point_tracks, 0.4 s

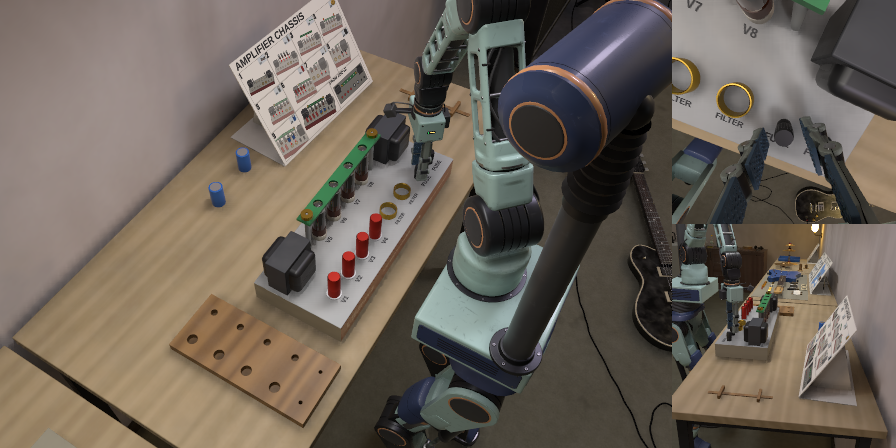R 201 -142 1518, 0 62 79, -14 -78 61, 42. Base. Camera 2040, 0 -62 -79
0: (423.8, 127.5, 1.424)
1: (421.4, 173.6, 1.499)
2: (415.7, 155.1, 1.537)
base: (0.000, 0.000, 0.000)

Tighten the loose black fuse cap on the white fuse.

0: (423.6, 127.7, 1.424)
1: (429.5, 170.0, 1.506)
2: (407.7, 158.8, 1.530)
